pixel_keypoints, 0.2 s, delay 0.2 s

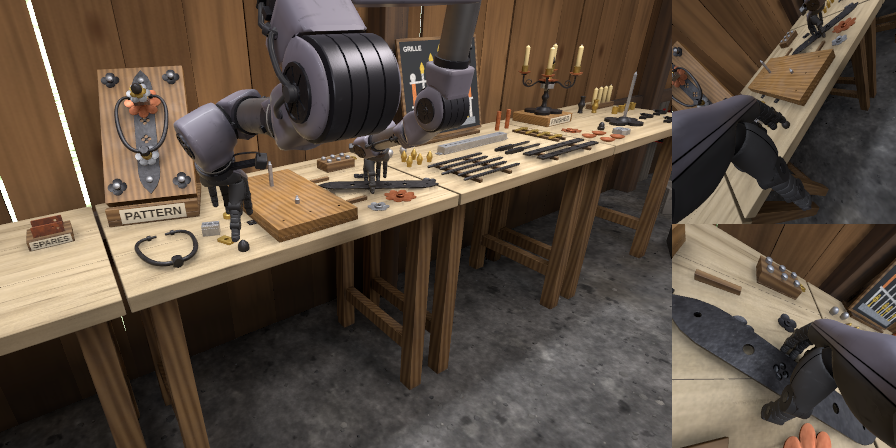R 112 -128 1396, 2 91 42, -4 -42 91, 77, tips 15 0 124, 25 92 125, 5 92 125, -15 91 122, -37 91 108. L -185 -5 834, 3 90 43, 6 43 -90, 96, tips 15 12 123, 26 -105 124, 5 -106 125, -16 -106 122, -40 -102 103. Base. Camera 1323, -3 -90 -43

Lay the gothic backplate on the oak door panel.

R539381499538442503536429496t500502500i500499501m500499500r500500500l500500500 L396406500 B500500500
